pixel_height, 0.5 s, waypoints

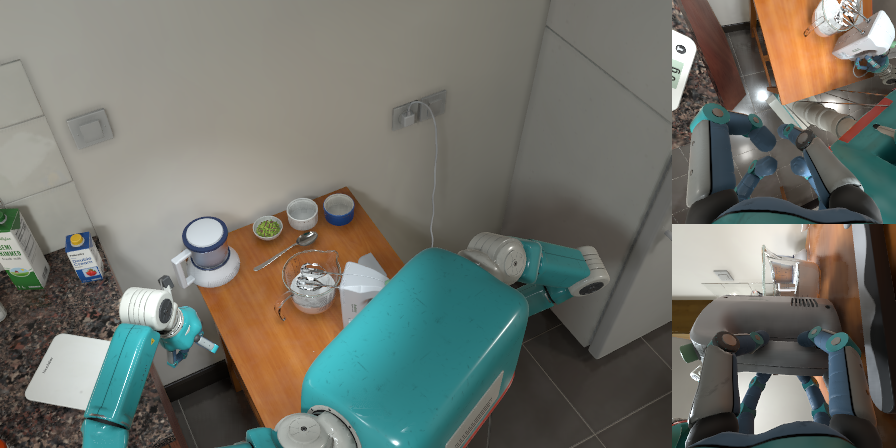R 85 1492 1015, -98 -5 18, -17 70 -69, 43, tips 0 -30 123, 28 0 121, 0 27 121, -28 0 122. L -306 1181 741, 19 94 29, 48 -35 80, 6, tips 0 0 123, 19 0 91, 0 -19 91, -19 0 91. Base. Camera 1561, -2 75 66, 100 3 0

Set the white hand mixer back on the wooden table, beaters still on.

R388310062501500503485t499523490i465508481m493462476r540509471 L196339381500500500499t500501500i500500500m500500500r500500500 B500500500
